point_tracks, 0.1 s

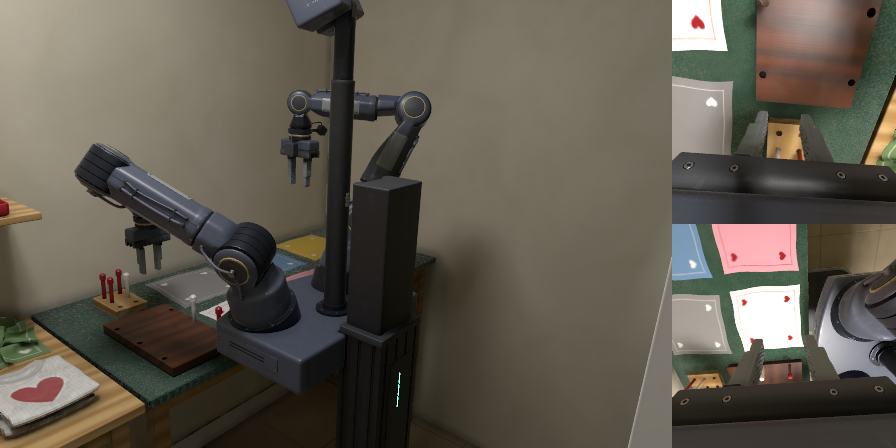R -107 -125 1464, -4 96 27, 78 20 -60, 45. L -523 122 1416, -3 96 27, -63 20 -76, 36. Base. Camera 680, 4 -96 -27
0: (299.0, 138.7, 1.432)
1: (290.1, 178.6, 1.483)
2: (306.4, 181.8, 1.445)
10: (146.3, 225.4, 1.384)
11: (140.4, 268.9, 1.395)
12: (158.2, 263.8, 1.437)
base: (0.000, 0.000, 0.000)

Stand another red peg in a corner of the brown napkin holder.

0: (299.0, 138.6, 1.432)
1: (290.1, 178.6, 1.483)
2: (306.4, 181.8, 1.445)
10: (132.6, 223.2, 1.399)
11: (126.7, 266.2, 1.410)
12: (144.7, 261.2, 1.453)
